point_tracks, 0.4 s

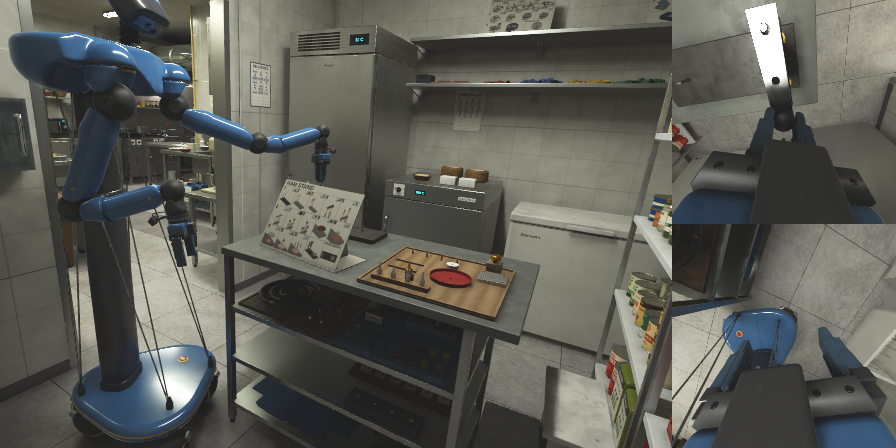R -494 110 1269, 10 96 26, 7 26 -96, 94. L -79 -229 1908, -5 96 26, -61 -24 75, 28. Base. Camera 1383, 5 -96 -26
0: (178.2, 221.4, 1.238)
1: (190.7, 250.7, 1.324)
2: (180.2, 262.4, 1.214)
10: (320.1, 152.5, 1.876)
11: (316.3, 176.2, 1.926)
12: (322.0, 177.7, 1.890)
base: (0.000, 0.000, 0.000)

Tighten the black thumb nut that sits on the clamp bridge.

0: (178.2, 221.5, 1.238)
1: (190.7, 250.7, 1.324)
2: (180.2, 262.5, 1.214)
10: (320.1, 152.6, 1.875)
11: (315.6, 176.1, 1.931)
12: (322.9, 178.0, 1.883)
